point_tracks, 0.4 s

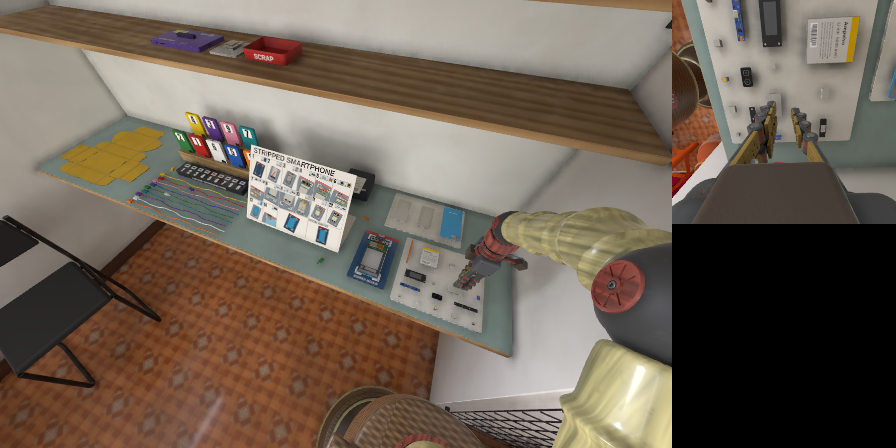R 412 180 802, -2 61 79, 38 -73 57, 24. Camera 1614, 0 -61 -79
0: (480.1, 260.3, 0.708)
1: (461.7, 284.6, 0.790)
2: (462.9, 272.9, 0.815)

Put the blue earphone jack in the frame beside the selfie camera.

0: (501.6, 272.6, 0.685)
1: (481.0, 296.0, 0.768)
2: (481.7, 283.6, 0.793)
